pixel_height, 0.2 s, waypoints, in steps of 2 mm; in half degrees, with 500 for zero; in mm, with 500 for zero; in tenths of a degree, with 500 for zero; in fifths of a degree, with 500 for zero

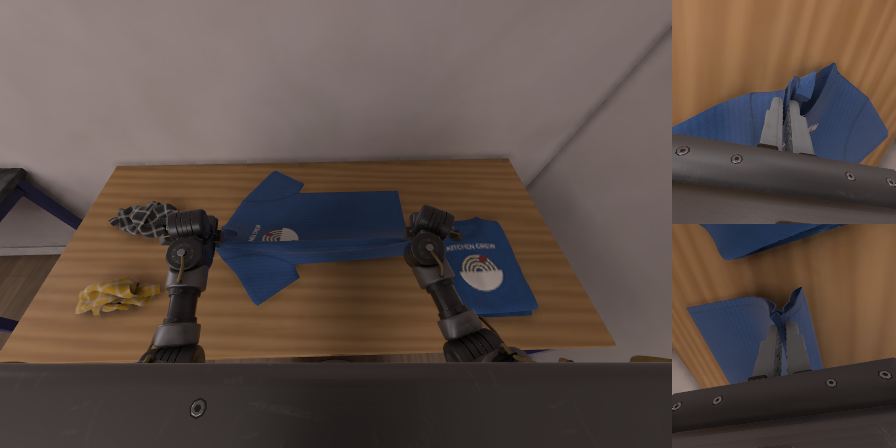R 243 706 415, 6 94 33, 2 33 -94, 8. L -376 706 401, -14 94 30, -1 -30 95, 5. Base. Head 0 56. Camera 1629, 0 83 56, 100 0 0

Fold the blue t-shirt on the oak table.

R414230477513500500501 L212233477513500503497 B500500500
